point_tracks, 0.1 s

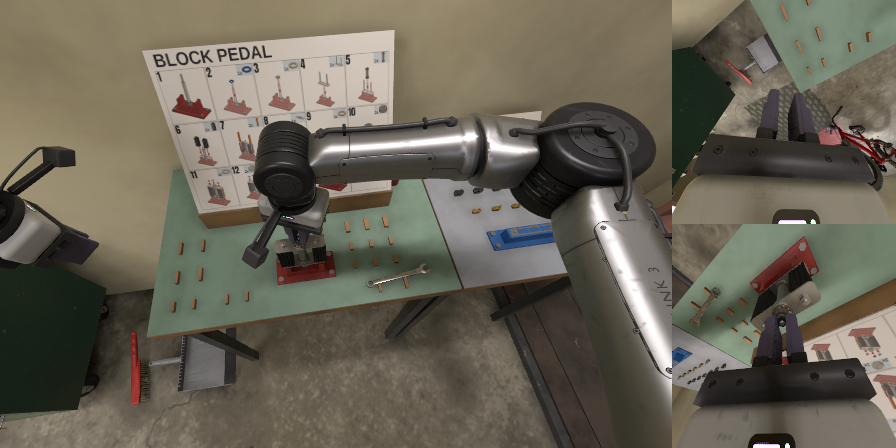R -62 11 514, 0 50 87, -96 -23 14, 9. L -387 34 442, 9 36 93, 85 46 -27, 15. Base. Head -8 60. Camera 601, 0 -50 -87
0: (290.5, 187.3, 0.410)
1: (307.5, 231.2, 0.512)
2: (291.5, 227.2, 0.516)
10: (-21.4, 214.3, 0.331)
11: (83.2, 251.5, 0.437)
12: (68.7, 240.2, 0.446)
base: (0.000, 0.000, 0.000)
head: (-0.144, 1.049)

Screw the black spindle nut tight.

0: (292.2, 189.4, 0.408)
1: (306.0, 236.1, 0.507)
2: (295.8, 226.0, 0.517)
10: (-24.3, 213.8, 0.329)
11: (81.4, 251.2, 0.435)
12: (66.8, 239.9, 0.444)
